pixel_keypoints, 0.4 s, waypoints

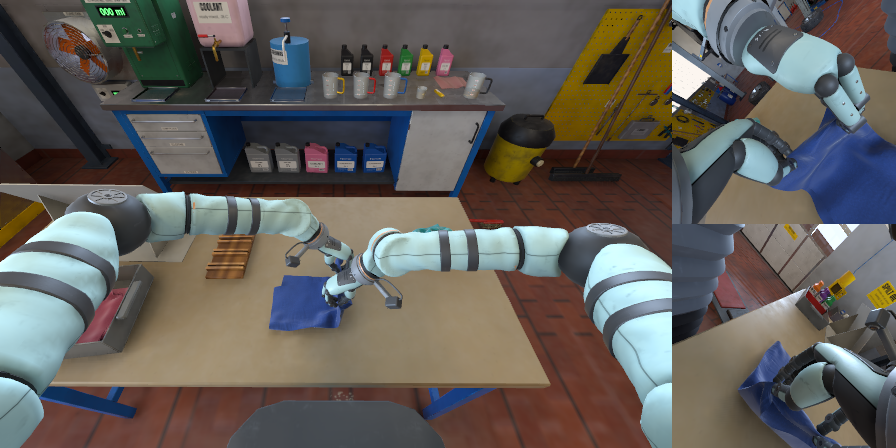R 8 181 591, 0 69 73, -100 0 0, 0, tips 14 37 102, 17 49 105, 4 48 105. L 7 117 653, 0 69 72, -100 0 0, 0, tips 15 -38 102, 18 -50 105, 4 -49 104. Base. Head 0 45. Camera 1503, 0 -69 -72

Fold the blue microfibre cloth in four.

R522589551525627544513627544t504529482i499478489m500489495 L519538545513580539521580539t503472482i497523488m500511494
